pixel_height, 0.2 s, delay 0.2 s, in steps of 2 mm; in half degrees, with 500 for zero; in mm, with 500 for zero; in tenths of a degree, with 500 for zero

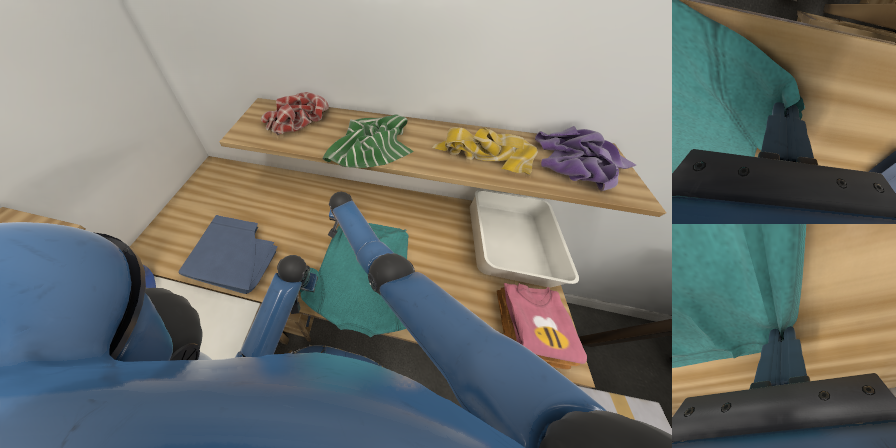R 33 777 557, 7 94 34, -97 -1 24, 4. L -105 778 279, 4 99 15, -97 0 24, 3. Base. Camera 1576, 0 82 57, 100 0 0

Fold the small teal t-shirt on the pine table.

R344220402502500511501 L307283411508500502501 B500500500
